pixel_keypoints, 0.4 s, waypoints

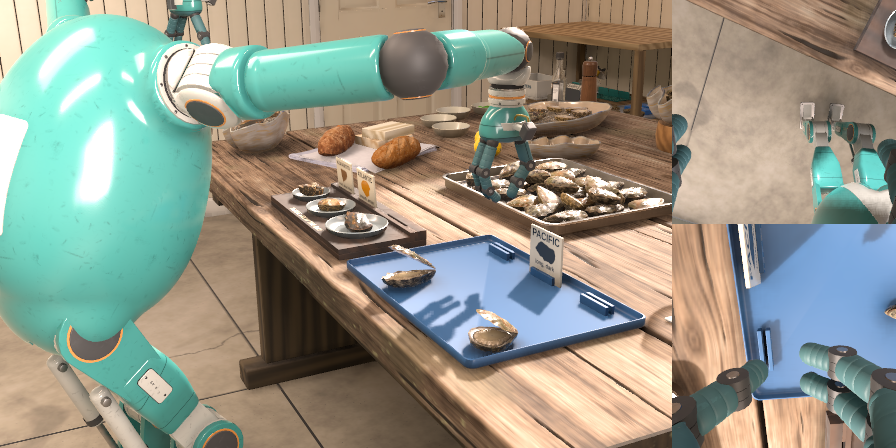R 282 -57 1397, 1 95 31, -93 13 -34, 21, tips 0 -20 146, 12 19 147, -12 19 146. L -319 -369 1803, 4 95 31, 67 20 -71, 126, tips 0 75 145, 12 -74 147, -12 -74 147. Base. Camera 531, -4 -95 -31

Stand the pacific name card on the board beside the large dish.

R713371443719478444700482445t500500500i500500500m500500500 L349164500 B500500500
